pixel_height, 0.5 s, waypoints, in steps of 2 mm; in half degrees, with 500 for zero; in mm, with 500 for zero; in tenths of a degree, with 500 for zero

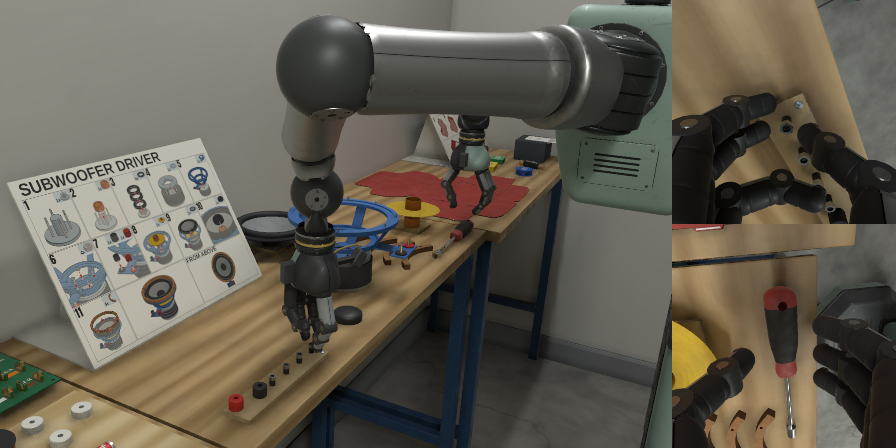R 327 450 1504, 1 100 -1, 87 -1 -49, 44, tips 0 -32 145, 23 30 147, 0 30 147, -23 30 146. L -23 494 909, -2 100 2, 52 2 -86, 20, tips 0 20 145, 23 -15 146, 0 -18 147, -23 20 108. Base. Camera 1380, 1 32 95, 100 -3 0

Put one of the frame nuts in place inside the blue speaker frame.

R465203465500500500501t500499500i500500500m500500500r500500500 L310338440500500500484t500492500i500500500m500508500r500500500 B500500500
